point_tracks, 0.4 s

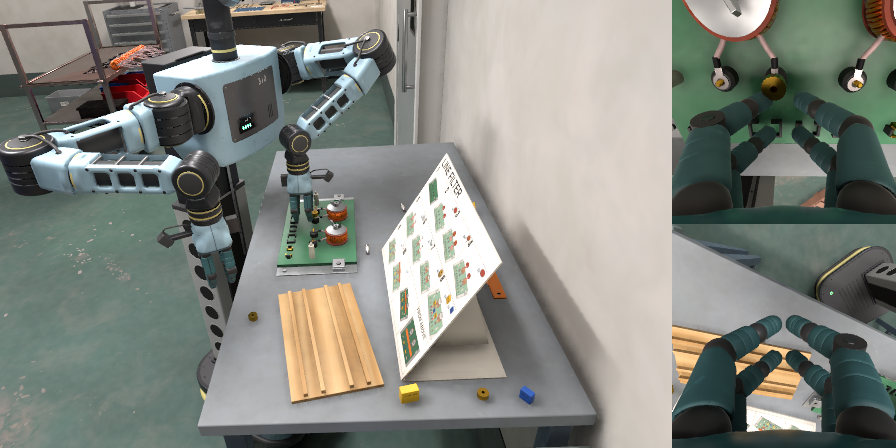R -226 102 931, 6 85 53, -42 -46 78, 3, tips 19 -9 131, 19 9 131, -19 9 131, -19 -10 131. L -91 -28 1323, 6 84 53, -1 54 -84, 17, tips 19 16 131, 19 -17 132, -19 -15 131, -19 16 131. Base. Camera 713, -6 -85 -53
0: (207.3, 223.4, 0.867)
1: (220.9, 278.4, 0.922)
2: (218.3, 272.1, 0.940)
3: (0.019, -0.009, 0.131)
4: (0.019, 0.009, 0.131)
5: (-0.019, 0.009, 0.131)
6: (-0.019, -0.010, 0.131)
10: (298.1, 174.2, 1.259)
11: (302.0, 216.4, 1.308)
12: (302.9, 209.6, 1.339)
13: (0.019, 0.016, 0.131)
14: (0.019, -0.017, 0.132)
15: (-0.019, -0.015, 0.131)
16: (-0.019, 0.016, 0.131)
base: (0.000, 0.000, 0.000)

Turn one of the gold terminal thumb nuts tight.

0: (209.1, 223.2, 0.868)
1: (222.5, 278.2, 0.922)
2: (219.8, 271.9, 0.940)
3: (0.019, -0.010, 0.131)
4: (0.019, 0.010, 0.131)
6: (-0.019, -0.009, 0.131)
10: (300.0, 171.3, 1.274)
11: (303.8, 212.9, 1.323)
12: (304.6, 206.8, 1.352)
14: (0.019, -0.015, 0.131)
16: (-0.019, 0.015, 0.131)
